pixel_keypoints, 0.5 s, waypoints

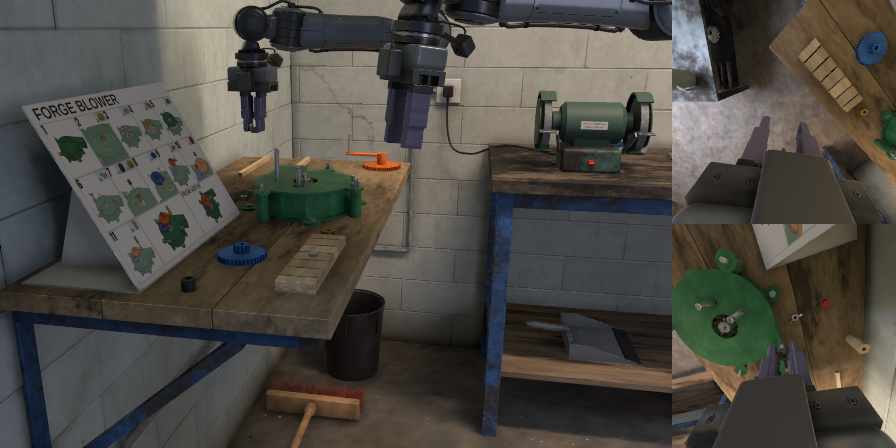R -175 -210 1398, 0 95 30, -95 -9 29, 17. L 93 -120 902, -11 96 24, -38 -26 88, 39. Base. Camera 1217, 0 -96 -29

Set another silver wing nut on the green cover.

R420308429428399433417399426 L578236500 B500500500
